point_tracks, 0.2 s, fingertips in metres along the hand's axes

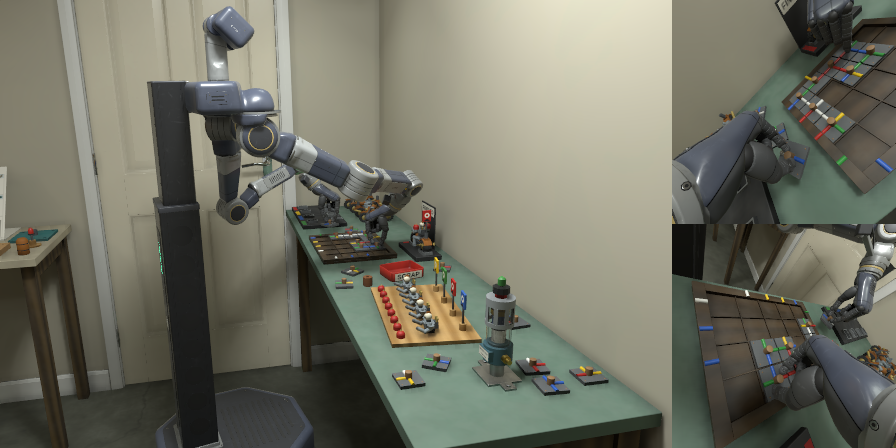R 138 58 1864, 2 97 26, -82 -13 55, 10, tips 15 29 124, 15 62 126, 7 45 64, -10 42 57, -22 41 52. L -22 -19 2073, 2 97 25, -100 2 0, 3, tips 15 -33 124, 16 -57 125, 6 -45 65, -10 -42 58, -22 -41 52. Base. Camera 566, -2 -97 -25
0: (375.6, 205.7, 1.833)
1: (379.3, 240.6, 1.856)
2: (371.8, 239.3, 1.872)
3 thumb: (0.015, 0.029, 0.124)
4 index: (0.015, 0.062, 0.126)
5 middle: (0.007, 0.045, 0.064)
6 ring: (-0.010, 0.042, 0.057)
7 little: (-0.022, 0.041, 0.052)
10: (328.5, 187.0, 2.042)
11: (326.3, 218.2, 2.073)
12: (332.4, 218.0, 2.073)
13 thumb: (0.015, -0.033, 0.124)
14 index: (0.016, -0.057, 0.125)
15 middle: (0.006, -0.045, 0.065)
16 ring: (-0.010, -0.042, 0.058)
17 little: (-0.022, -0.041, 0.052)
base: (0.000, 0.000, 0.000)

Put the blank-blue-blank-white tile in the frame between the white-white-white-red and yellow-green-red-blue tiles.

0: (375.7, 203.1, 1.830)
1: (380.7, 238.3, 1.849)
2: (370.5, 236.5, 1.872)
3 thumb: (0.015, 0.023, 0.124)
4 index: (0.015, 0.072, 0.125)
5 middle: (0.007, 0.044, 0.070)
6 ring: (-0.010, 0.041, 0.061)
7 little: (-0.021, 0.039, 0.056)
10: (332.3, 185.6, 2.020)
11: (330.4, 217.2, 2.049)
12: (335.7, 216.9, 2.052)
13 thumb: (0.016, -0.041, 0.122)
14 index: (0.017, -0.050, 0.123)
16 ring: (-0.011, -0.042, 0.058)
17 little: (-0.021, -0.041, 0.052)
